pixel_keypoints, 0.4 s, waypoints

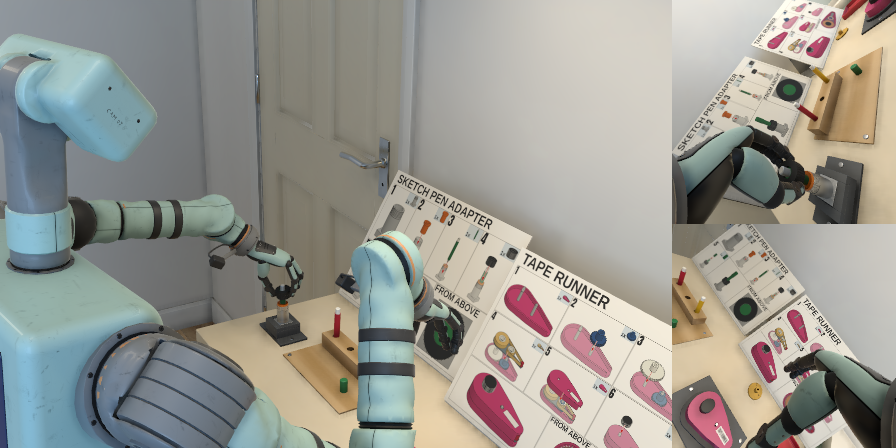R 127 188 1182, 0 92 38, 75 -25 61, 81, tips 13 -10 103, 18 89 104, 3 90 105. L -105 131 1655, 16 85 49, -99 14 8, 23, tips 13 -21 104, 21 -56 105, 5 -57 105. Camera 851, 0 -92 -38

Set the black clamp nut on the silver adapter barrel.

R592583500564715500612678500t500500500 L445519508440601500454600502t500490498i499506499m500506498
